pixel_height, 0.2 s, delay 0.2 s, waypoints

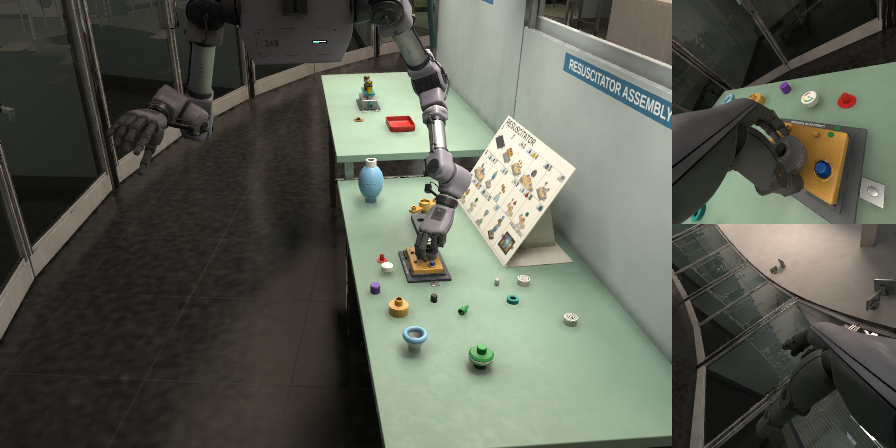R -429 444 1192, -27 65 -70, 16 -69 -70, 96, tips 15 -12 123, 26 105 124, 5 106 125, -16 106 122, -40 102 103. L 250 863 1516, 0 100 0, 62 0 79, 61, tips 15 -9 124, 24 -84 125, 5 -85 126, -11 -40 66, -27 -38 59. Base. Camera 916, -1 45 89, 100 2 0

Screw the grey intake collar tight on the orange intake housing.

R136159473501500500500 L428250054500500500492t500495500i500505500m500506500r500500500l500500499 B501500500
